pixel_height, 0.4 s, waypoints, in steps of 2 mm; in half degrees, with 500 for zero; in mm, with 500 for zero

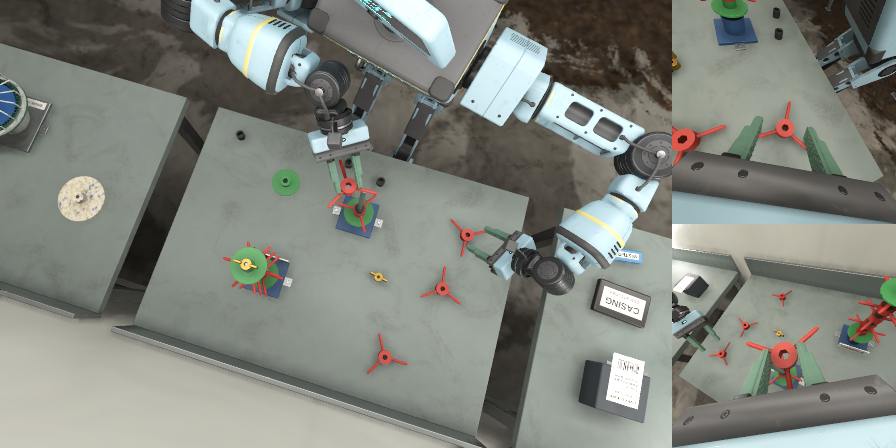R 27 844 262, 19 70 -68, -96 -1 -28, 35. L 376 1078 184, -49 71 51, 72 0 70, 58. Camera 1960, 0 98 20, 100 0 0

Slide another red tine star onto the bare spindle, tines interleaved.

R363181558500506499465 L479240428500503500500
